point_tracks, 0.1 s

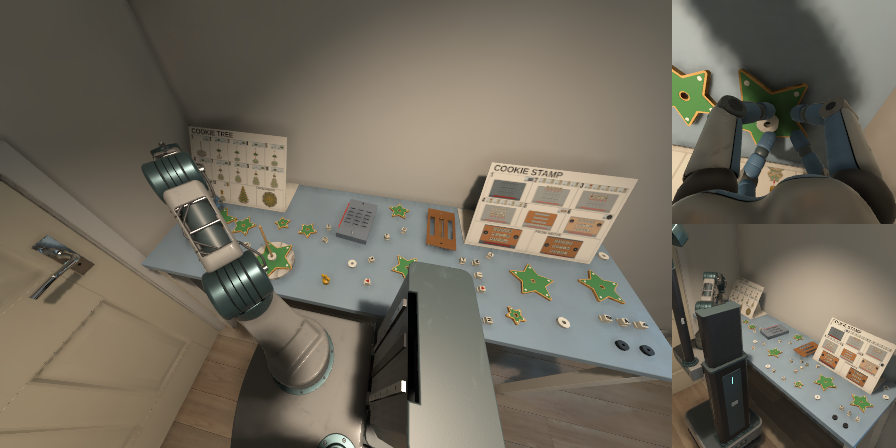R -510 -32 901, 0 64 77, -74 -52 43, 36, tips 0 -29 157, 25 0 156, 0 26 155, -29 0 157. Base. Head -78 50. Camera 703, 0 -64 -77
0: (193.8, 192.7, 0.809)
1: (211.7, 218.5, 0.889)
2: (204.7, 211.5, 0.913)
3: (0.000, -0.029, 0.157)
4: (0.025, 0.000, 0.156)
5: (0.000, 0.026, 0.155)
6: (-0.029, 0.000, 0.157)
base: (0.000, 0.000, 0.000)
head: (-1.360, 0.872)

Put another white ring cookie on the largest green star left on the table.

0: (194.5, 194.2, 0.813)
1: (212.2, 219.6, 0.894)
2: (205.4, 212.8, 0.917)
3: (0.000, -0.028, 0.156)
5: (0.000, 0.025, 0.156)
6: (-0.026, 0.000, 0.155)
